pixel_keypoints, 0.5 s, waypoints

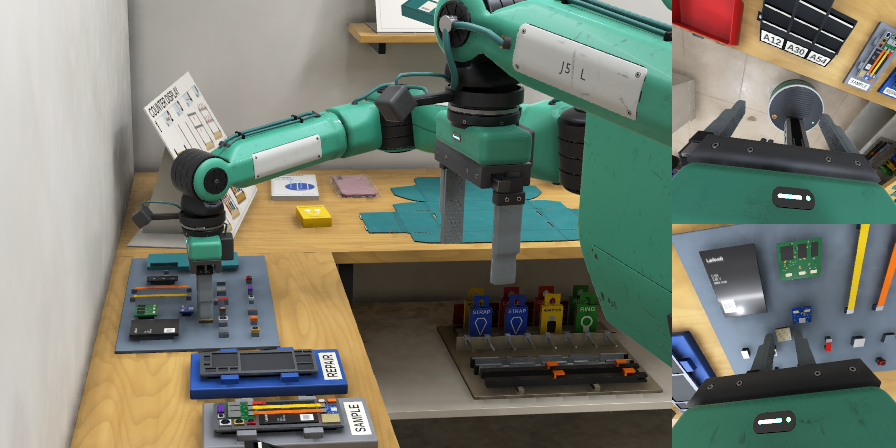R -202 126 1714, -1 95 30, -17 -30 94, 29. L 129 23 1024, -1 96 29, -28 -28 92, 110. Camera 649, 1 -96 -29

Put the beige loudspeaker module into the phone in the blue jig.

R367520502370639502368621502 L645345500612506500667570500
